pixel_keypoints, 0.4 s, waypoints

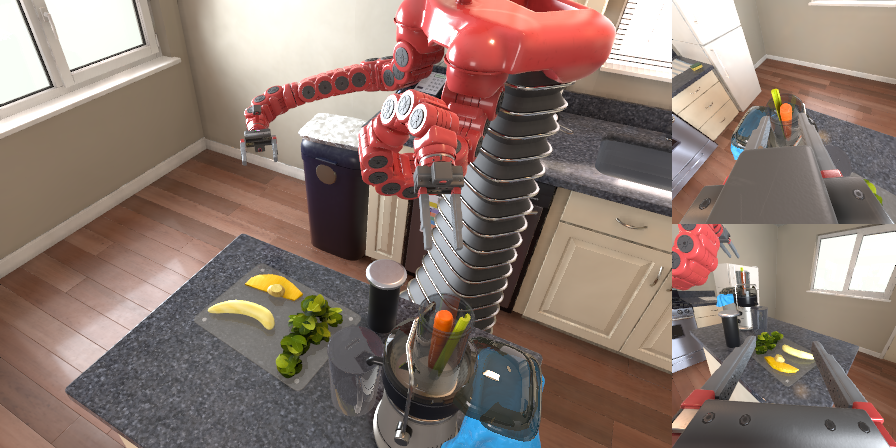R -225 -192 1371, 16 67 -72, -99 13 -11, 80. L 183 32 786, 0 94 -34, -100 0 0, 40. Camera 983, 0 -78 -63

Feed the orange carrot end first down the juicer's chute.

done
